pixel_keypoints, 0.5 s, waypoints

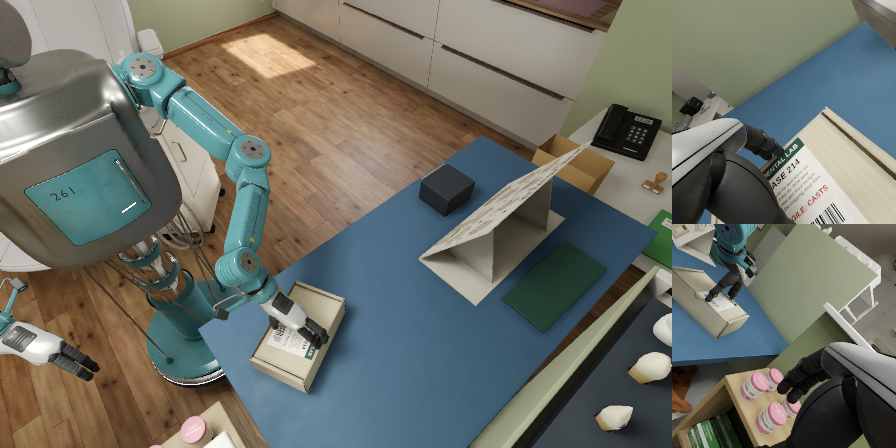R -499 273 740, 26 67 69, 89 11 -45, 58, tips 15 10 124, 21 83 126, 5 83 125. L -93 249 867, 7 63 77, -91 -28 31, 96, tips 16 6 125, 21 -106 123, 4 -115 122. Base. Camera 898, -6 -63 -77

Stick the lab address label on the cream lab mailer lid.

R193666499234701498255717501t500500500i500500500m500500500 L449627503443653498474673510t499486502i499515503m500517503 B500500500
